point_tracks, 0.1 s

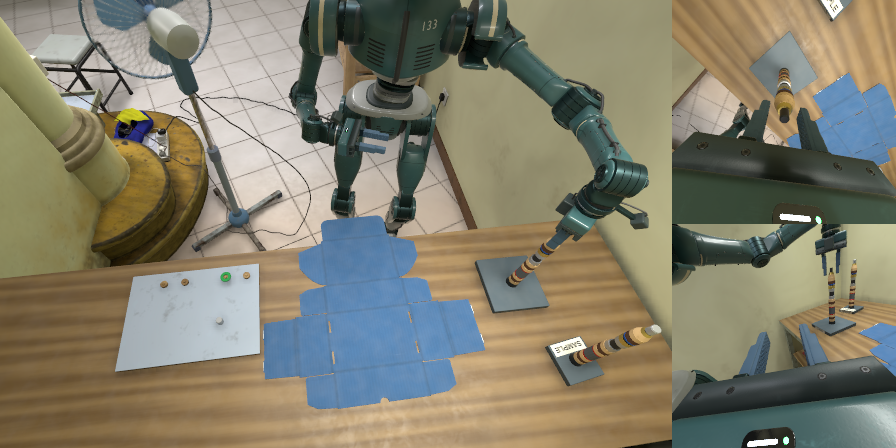R 133 -228 1011, 97 22 -13, -25 81 -53, 42. L 510 30 818, -2 54 84, -69 60 -40, 39. Base. Camera 967, 1 -54 -84
0: (340.9, 134.7, 1.026)
1: (383.9, 135.1, 1.028)
2: (379.9, 150.2, 0.994)
10: (589.2, 205.5, 0.717)
11: (551.3, 244.0, 0.806)
12: (562.7, 228.2, 0.829)
base: (0.000, 0.000, 0.000)

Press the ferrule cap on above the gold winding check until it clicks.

10: (587.6, 203.3, 0.717)
11: (549.8, 242.0, 0.806)
12: (561.3, 226.3, 0.829)
